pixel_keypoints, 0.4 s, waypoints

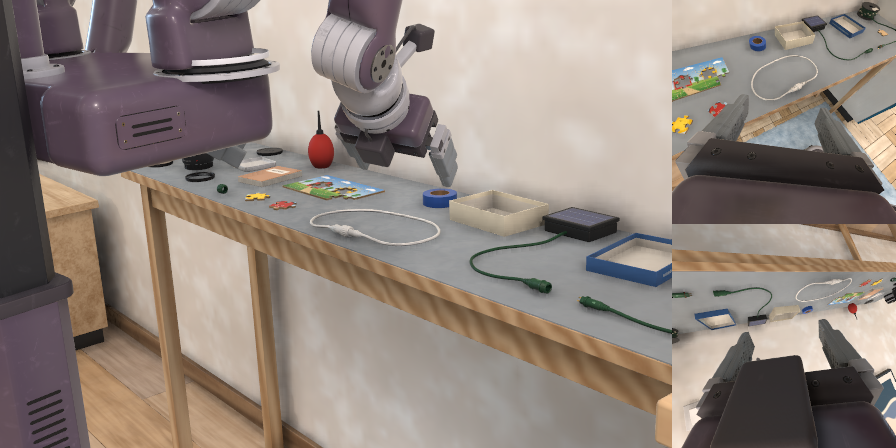R 81 -71 1025, 29 41 86, -89 -22 40, 94. L -151 -118 1359, 87 46 20, 4 35 -94, 94. Base. Camera 413, -6 -96 -29

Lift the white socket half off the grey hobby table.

R545380511 L335365508 B500500500
